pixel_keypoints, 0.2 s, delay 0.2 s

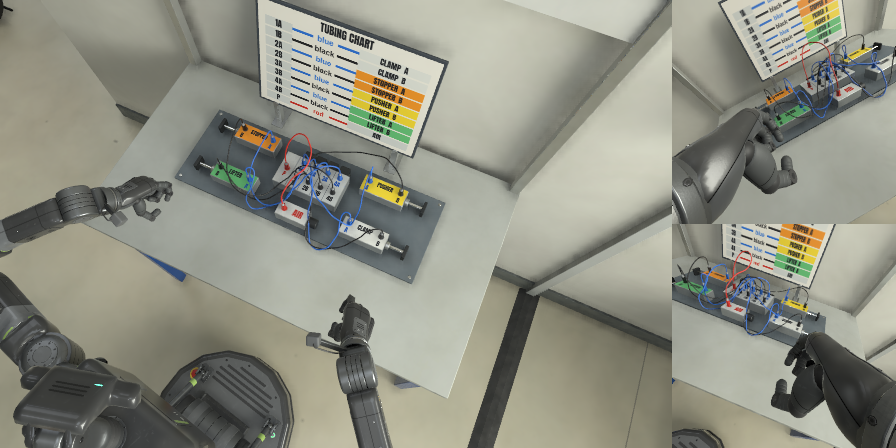R 3 226 1081, -36 17 92, 42 -85 32, 12, tips 17 28 106, 17 67 108, 6 44 74, -10 40 66, -22 39 60. L -445 -45 1171, 29 41 87, -50 84 -23, 13, tips 17 -27 106, 17 -67 108, 6 -44 74, -10 -40 66, -21 -39 60. Base. Camera 2094, 0 -36 -93

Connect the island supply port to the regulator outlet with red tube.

R533704452513712458520687460t500499500i500500500m500500500r500500500l500500500 L272457475293501477306485479t500500500i500500500m500500500r500500500l500500500 B500500500
